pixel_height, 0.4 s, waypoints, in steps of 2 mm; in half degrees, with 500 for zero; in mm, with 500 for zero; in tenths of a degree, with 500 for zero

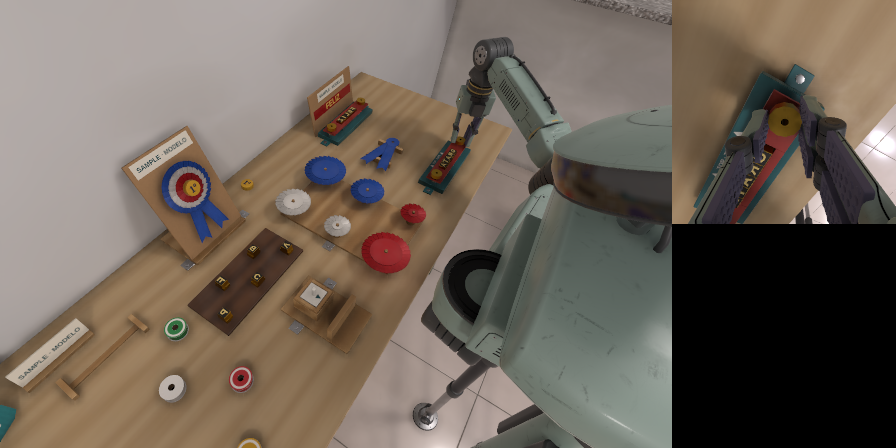R 394 668 874, 0 100 0, 100 0 -7, 27. Base. Camera 1586, 3 78 63, 100 -4 0

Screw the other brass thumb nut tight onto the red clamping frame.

R461136459500541500491 B500500500
